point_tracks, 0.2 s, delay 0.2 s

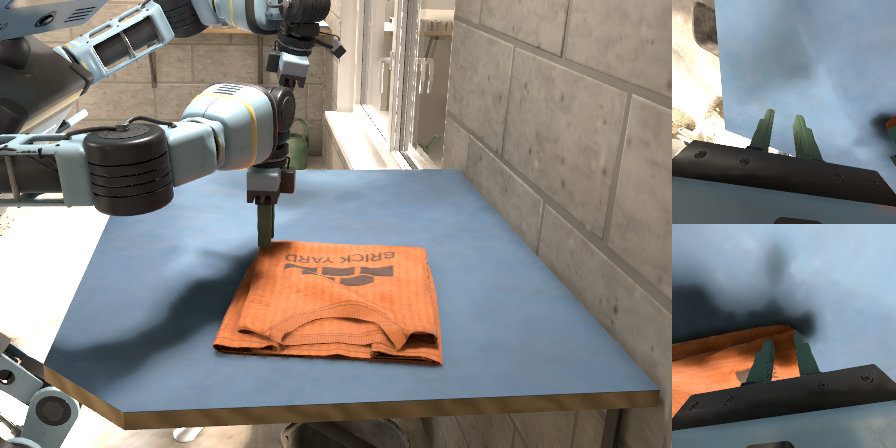R -113 18 1255, -4 93 36, 4 -36 93, 28. L -105 -213 1462, -24 84 49, 14 53 -84, 28. Base. Camera 1302, 3 -94 -35
0: (265.4, 162.7, 1.213)
1: (263.2, 239.5, 1.233)
2: (266.9, 228.6, 1.278)
10: (292.8, 49.5, 1.403)
11: (280.4, 115.1, 1.442)
12: (278.4, 104.7, 1.482)
base: (0.000, 0.000, 0.000)

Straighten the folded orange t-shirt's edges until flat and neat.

0: (265.9, 155.3, 1.151)
1: (262.9, 239.1, 1.160)
2: (268.5, 222.5, 1.226)
10: (292.7, 49.4, 1.403)
11: (280.3, 115.0, 1.442)
12: (278.3, 104.7, 1.482)
